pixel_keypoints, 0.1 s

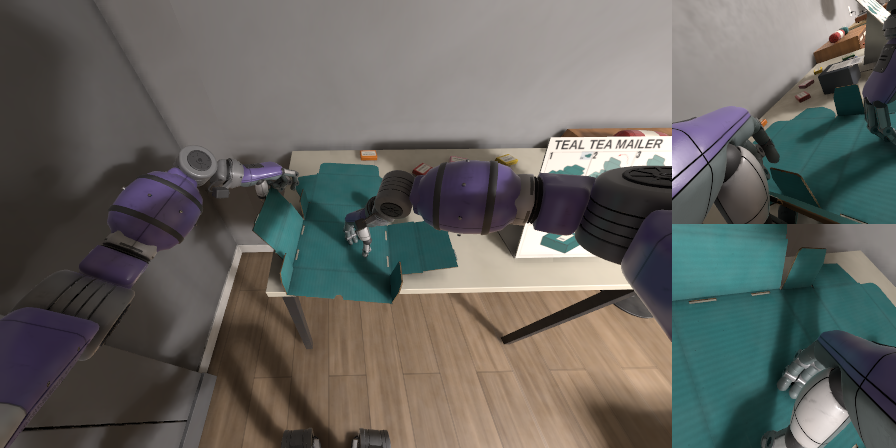R 59 59 600, 7 81 58, -50 -48 72, 44, tips 15 17 124, 21 77 125, 4 77 125, -12 77 122. L -134 -72 609, 36 56 75, -70 69 -18, 28, tips 15 -17 106, 16 -76 108, 6 -44 74, -10 -40 66. Base. Head 0 50. Camera 521, 0 -64 -76

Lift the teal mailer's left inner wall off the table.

R520478512529546502514524512t500500500i500499500m500516502r500500500 L436407490456465493467450490t502500500i500500500m500501500r500500499 B500500500
